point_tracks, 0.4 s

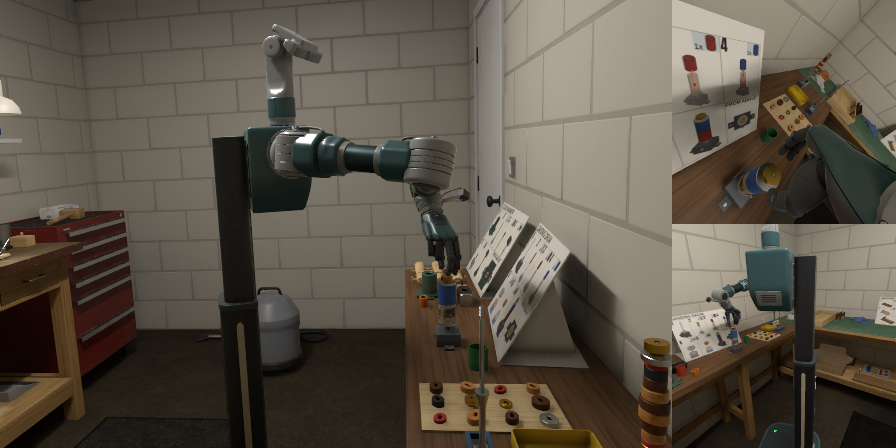R 277 109 1347, 5 99 16, 19 15 -97, 49, tips 15 15 124, 23 79 125, 6 79 125, -10 40 66, -21 39 60. Base. Camera 515, -5 -99 -14
0: (444.9, 219.0, 1.328)
1: (440.3, 263.2, 1.381)
2: (451.0, 269.4, 1.314)
3: (0.015, 0.015, 0.124)
4: (0.023, 0.079, 0.125)
5: (0.006, 0.079, 0.125)
6: (-0.010, 0.040, 0.066)
7: (-0.021, 0.039, 0.060)
base: (0.000, 0.000, 0.000)

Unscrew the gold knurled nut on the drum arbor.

0: (444.6, 218.6, 1.332)
1: (440.1, 262.6, 1.385)
2: (450.7, 268.8, 1.318)
3: (0.015, 0.016, 0.124)
6: (-0.010, 0.040, 0.067)
7: (-0.021, 0.040, 0.059)
